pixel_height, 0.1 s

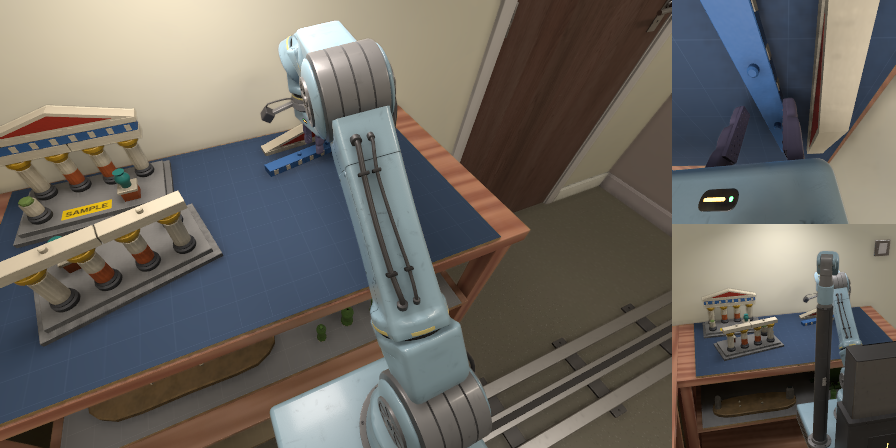R -65 459 679, 0 100 0, -57 0 82, 41. Base. Camera 505, 0 75 66, 100 0 0

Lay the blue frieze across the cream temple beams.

R308144028
